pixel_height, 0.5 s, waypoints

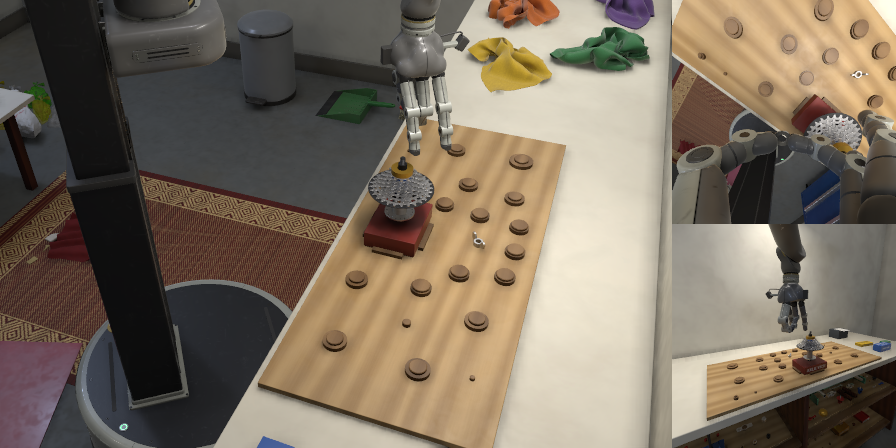R 140 718 1196, 0 100 1, 27 1 -96, 11, tips 0 -20 158, 30 100 173, 0 15 160, -30 100 173. Base. Camera 924, 0 64 77, 100 1 0

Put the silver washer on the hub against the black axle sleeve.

R405134226499500500489t500503499i500500500m500496498r500500500 B500500500
